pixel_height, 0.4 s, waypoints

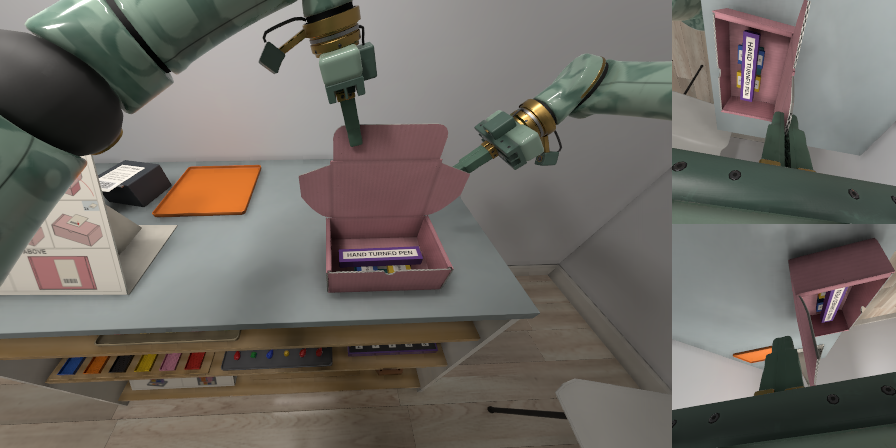R 240 246 398, -70 71 -3, 5 0 -100, 0. L 31 158 366, 25 97 1, -3 0 100, 2. Base. Head 3 44. Camera 407, 0 70 71, 100 0 0

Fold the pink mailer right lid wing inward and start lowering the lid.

R458176161500500503500 L354137247500500500499
